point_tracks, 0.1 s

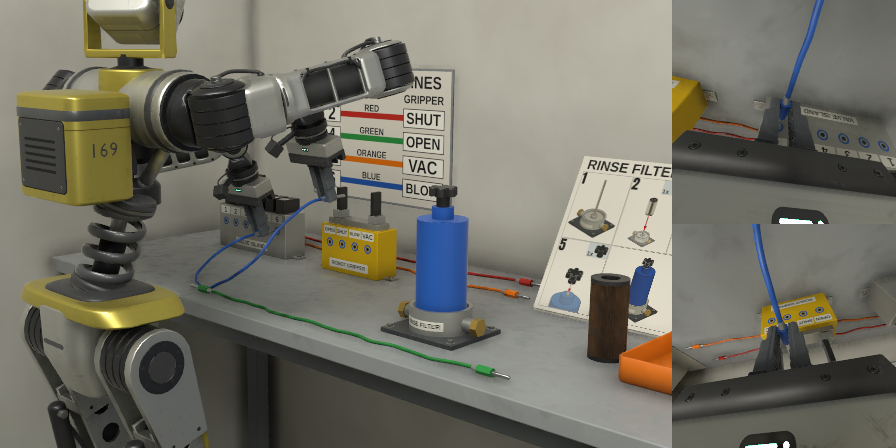R -18 -58 1911, 23 88 41, -70 -14 70, 13. L -164 12 2118, 24 88 40, -70 -13 70, 13. Base. Camera 475, 0 -98 -18
0: (311.2, 137.1, 1.862)
1: (331.8, 194.4, 1.899)
2: (320.2, 192.4, 1.922)
10: (244.1, 178.8, 2.069)
11: (254.5, 227.6, 2.129)
12: (264.2, 229.6, 2.106)
base: (0.000, 0.000, 0.000)

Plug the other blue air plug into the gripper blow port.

0: (312.1, 143.9, 1.866)
1: (330.3, 200.5, 1.908)
2: (323.2, 199.3, 1.922)
10: (248.1, 178.0, 2.076)
11: (260.3, 227.1, 2.132)
12: (266.2, 228.3, 2.118)
